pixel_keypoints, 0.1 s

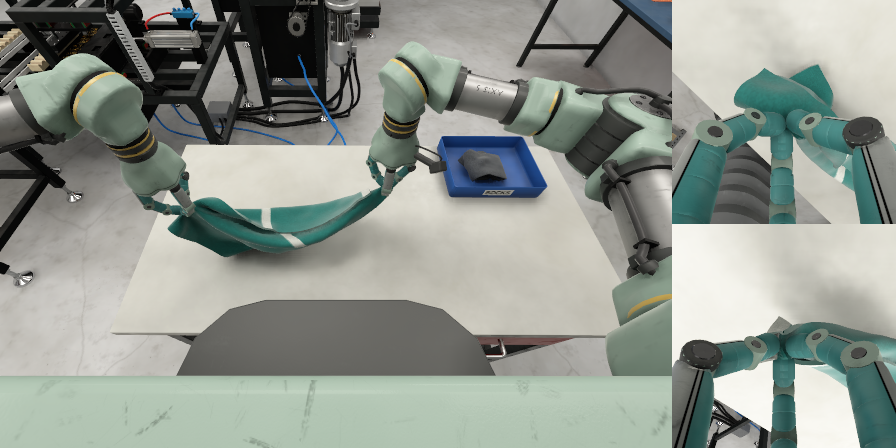R 108 -85 622, 0 54 84, -95 27 -17, 5, tips 0 -12 144, 9 5 142, -8 4 142. L -298 -32 560, 0 54 84, 8 -84 54, 1, tips 0 11 144, 6 -4 143, -4 -5 142. Base. Head 0 57. Camera 1506, 0 -54 -84

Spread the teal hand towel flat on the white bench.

R592324440582398451568403448t500519489i476487482m522488484 L334337486367406496360427481t500480487i477514481m521515481 B500500500
